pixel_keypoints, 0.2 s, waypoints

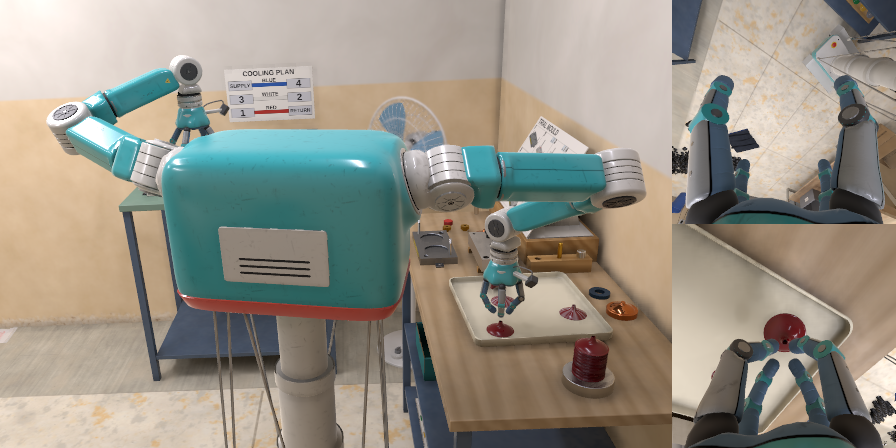R 388 199 1448, 5 93 36, -96 -4 26, 20, tips 0 -17 123, 17 0 123, 0 17 123, -17 0 123. L -351 -171 1561, 5 93 37, 98 4 -21, 126, tips 0 73 123, 73 0 123, 0 -73 123, -73 0 123. Base. Camera 796, -5 -93 -37

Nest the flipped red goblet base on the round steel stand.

R665570505671641505654638505t500500500m500500500r500500500 L355327500 B500500500
